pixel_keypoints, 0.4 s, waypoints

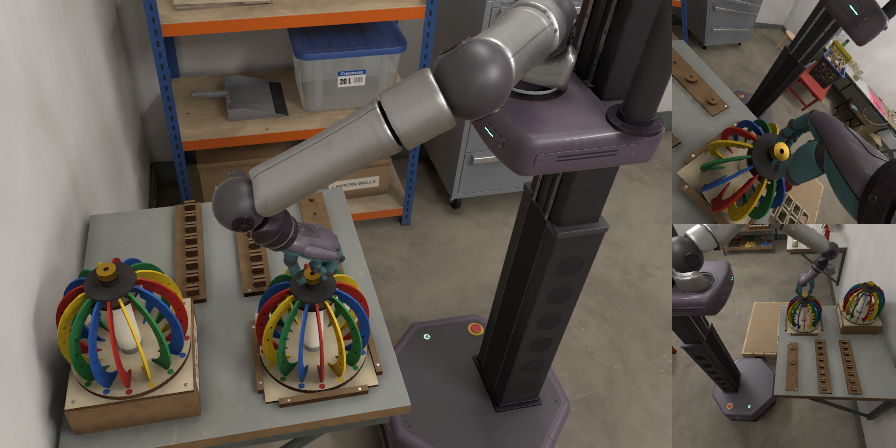R -40 84 1067, -1 74 67, 90 -28 33, 22, tips 15 28 124, 24 65 126, 7 65 125, -10 43 56, -22 42 51. Base. Camera 991, 1 -74 -67

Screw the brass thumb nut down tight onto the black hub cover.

R474494500463580498488566501t500496500i500503500m500503500r500500500l500500500
